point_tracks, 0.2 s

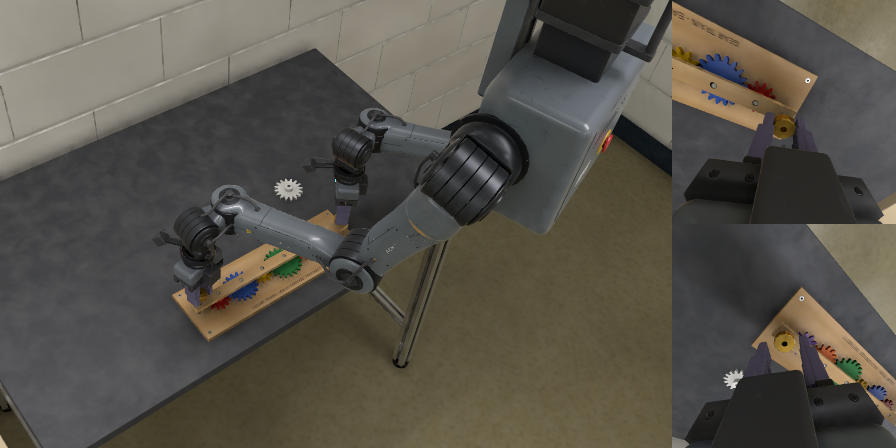R 12 -28 1901, -11 64 76, 2 77 -64, 41. L -285 145 1720, -10 64 76, -58 58 -57, 29. Base. Camera 2342, 11 -65 -76
0: (346.7, 175.3, 1.810)
1: (340.1, 201.0, 1.920)
2: (340.7, 220.9, 1.881)
10: (197.3, 257.2, 1.629)
11: (190.9, 299.7, 1.706)
12: (206.6, 285.1, 1.733)
base: (0.000, 0.000, 0.000)

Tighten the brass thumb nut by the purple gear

0: (346.9, 175.2, 1.810)
1: (340.3, 200.9, 1.920)
2: (340.7, 220.8, 1.881)
10: (197.2, 257.0, 1.629)
11: (195.4, 295.3, 1.714)
12: (202.1, 289.1, 1.726)
